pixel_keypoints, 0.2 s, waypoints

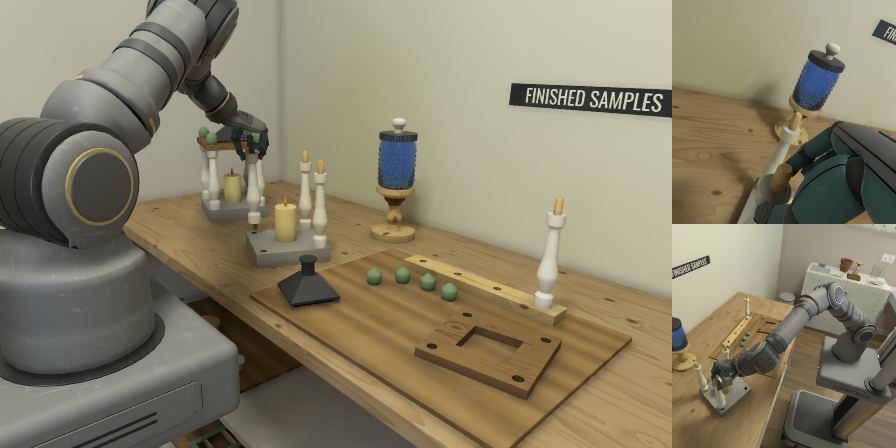R -175 -143 1033, -8 75 66, 98 -6 18, 11, tips 13 23 104, 13 56 105, 5 38 53. Base. Camera 1199, 2 -95 -30

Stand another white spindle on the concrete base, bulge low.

R414324503410402503420401501t500511497i501489497m500500500 B500500500
